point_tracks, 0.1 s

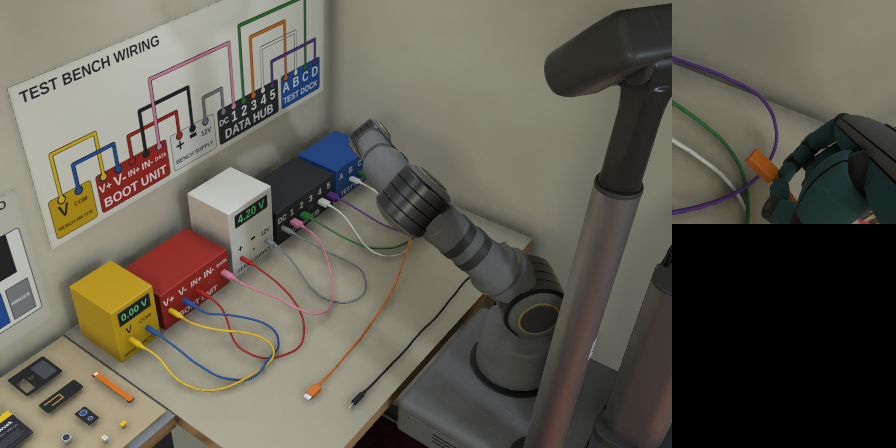R 148 -34 1559, -6 77 64, 95 -15 27, 0, tips 15 35 90, 16 46 91, 6 38 53. Base. Camera 995, 2 -80 -61
0: (414.6, 158.3, 1.482)
1: (402.5, 207.0, 1.556)
2: (411.5, 205.6, 1.561)
3: (0.015, 0.035, 0.090)
4: (0.016, 0.046, 0.091)
5: (0.006, 0.038, 0.053)
base: (0.000, 0.000, 0.000)

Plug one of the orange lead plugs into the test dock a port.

0: (393.8, 149.4, 1.532)
1: (383.1, 198.0, 1.603)
2: (389.9, 194.7, 1.613)
3: (0.019, 0.057, 0.073)
4: (0.021, 0.026, 0.075)
5: (0.006, 0.037, 0.053)
